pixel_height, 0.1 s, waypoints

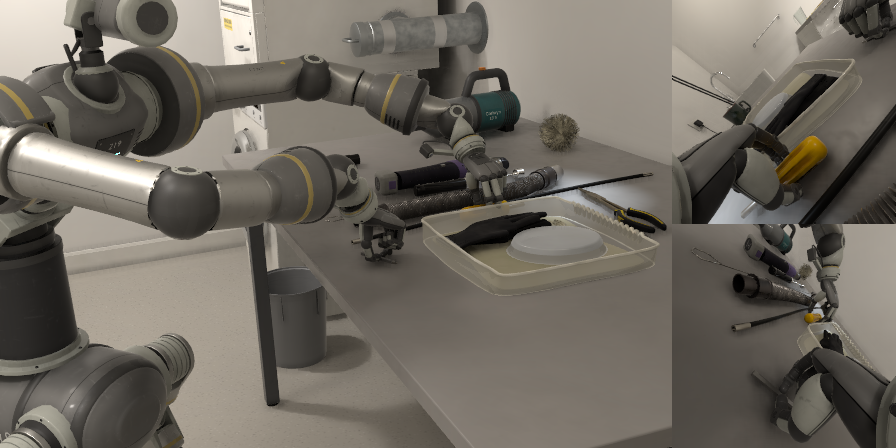R 47 518 1330, 4 100 -2, 74 -2 67, 0, tips 14 30 90, 16 44 92, 5 38 53, -8 36 47, -18 35 43. L 261 500 1518, 12 98 -16, -35 19 92, 26, tips 13 -19 104, 19 -58 106, 6 -58 105, -9 -36 47, -18 -35 43. Camera 517, -2 32 95, 100 6 0

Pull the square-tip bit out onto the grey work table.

R381259000t500499500i500502500m500500500r500500500l500500500 L486210016500501500502t500501500i500498500m500499500r500500500l501501500
